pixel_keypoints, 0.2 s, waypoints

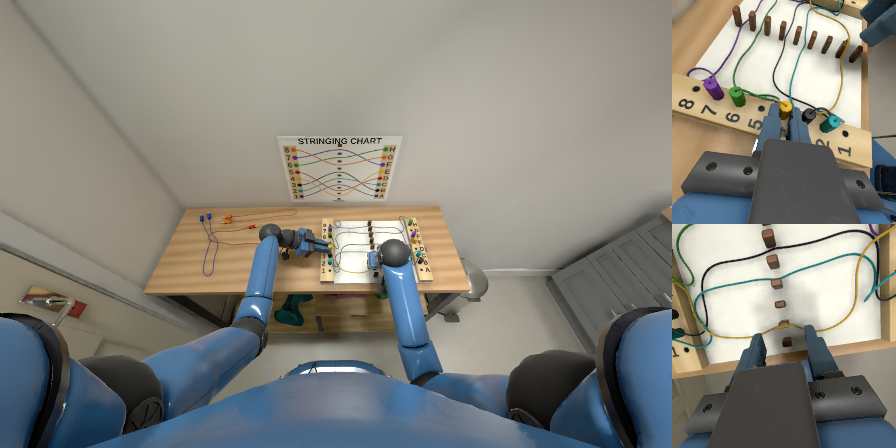R 147 142 787, 0 30 95, 100 -1 1, 50. L -37 91 866, 81 25 53, 15 79 -60, 14. Base. Camera 1597, 0 -61 -80

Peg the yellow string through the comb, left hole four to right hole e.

R549545475532554479552554479 L463525505490538511490531502 B500500500
